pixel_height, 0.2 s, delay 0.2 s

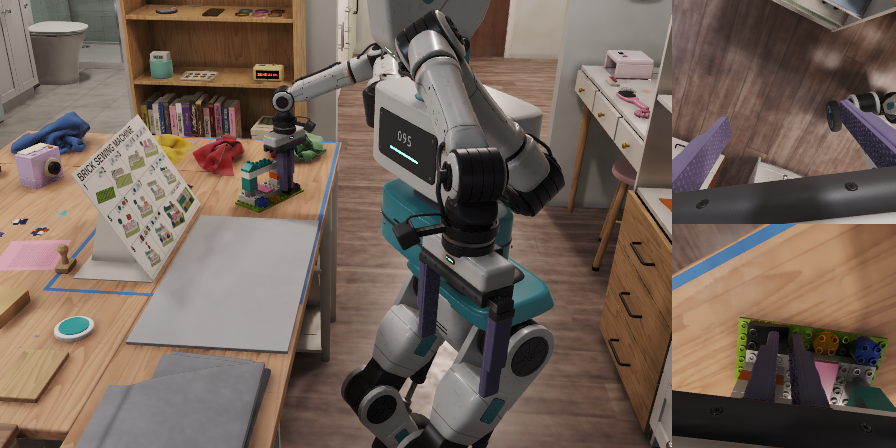R -139 824 1870, 0 100 1, -62 1 -78, 13. L 163 574 748, 0 100 0, -45 0 89, 128. Base. Camera 861, 0 45 89, 100 -1 0

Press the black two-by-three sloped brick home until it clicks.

R285187027500500500500 L455354287 B500500500
